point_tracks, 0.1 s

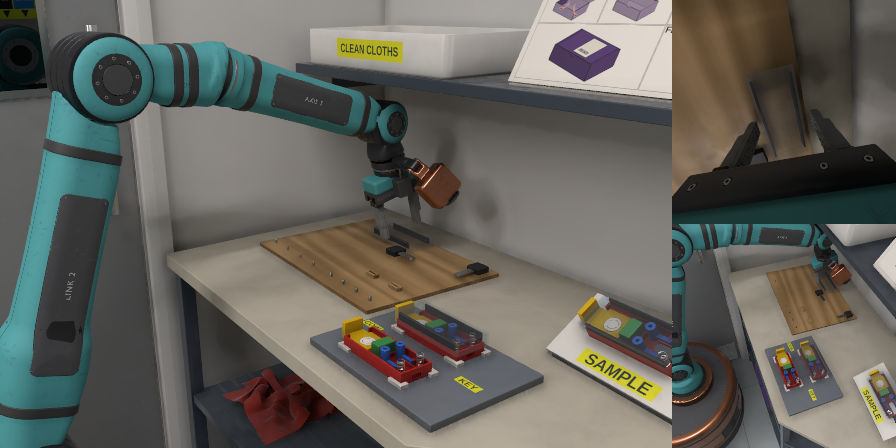R 132 1 1413, 21 88 42, 83 -39 41, 71. Camera 482, -2 -95 -31
0: (389.0, 170.3, 1.362)
1: (381.7, 232.5, 1.394)
2: (416.6, 215.2, 1.431)

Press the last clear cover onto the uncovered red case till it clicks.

0: (400.0, 173.9, 1.380)
1: (382.3, 234.8, 1.396)
2: (417.9, 225.8, 1.440)
